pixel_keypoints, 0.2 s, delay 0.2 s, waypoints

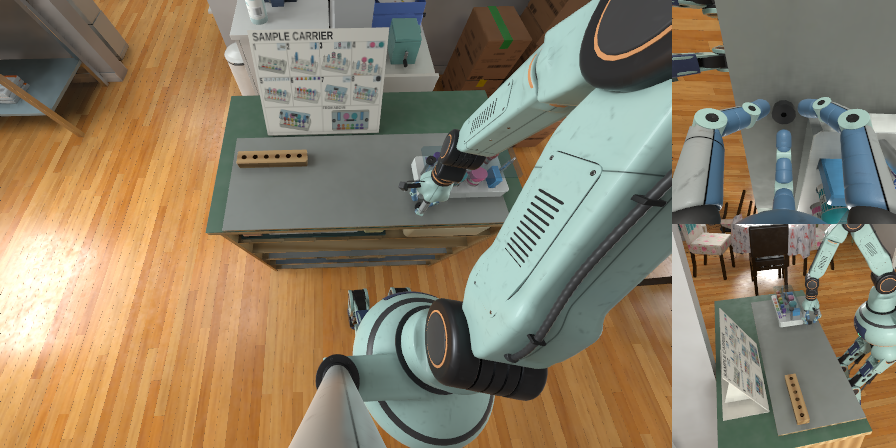R 269 -64 706, 0 37 93, 44 -83 33, 35, tips 0 -25 147, 22 13 146, -22 13 147. Base. Camera 1493, 0 -36 -93

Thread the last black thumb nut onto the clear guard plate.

R597441517580479517584462512t500500500i499500500m500501500 B500500500
